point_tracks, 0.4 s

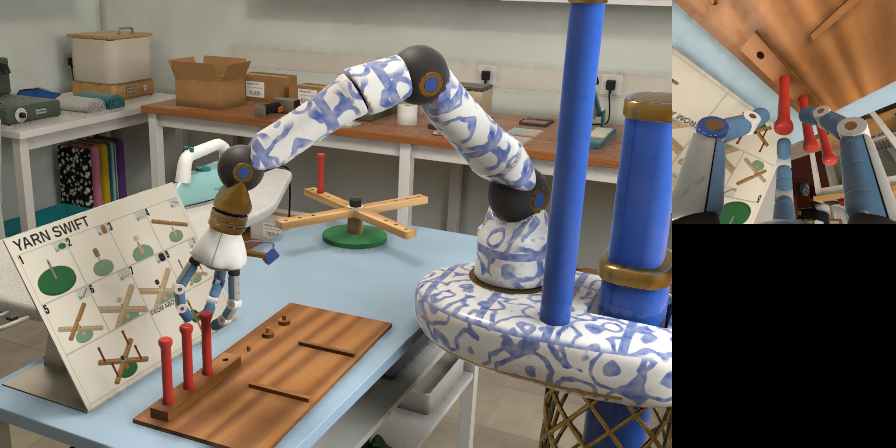R -216 149 1356, -26 94 20, -10 18 -98, 38, tips 0 -27 146, 24 14 147, -23 13 146. Base. Camera 1465, 2 -95 -30
0: (220.7, 245.2, 1.332)
1: (208.0, 308.9, 1.385)
2: (199.1, 319.0, 1.328)
3: (0.000, -0.027, 0.146)
4: (0.024, 0.014, 0.147)
5: (-0.023, 0.013, 0.146)
base: (0.000, 0.000, 0.000)

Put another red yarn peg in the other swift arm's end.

0: (221.7, 263.4, 1.342)
1: (209.0, 326.0, 1.394)
2: (200.2, 336.7, 1.338)
3: (0.000, -0.026, 0.147)
5: (-0.023, 0.013, 0.147)
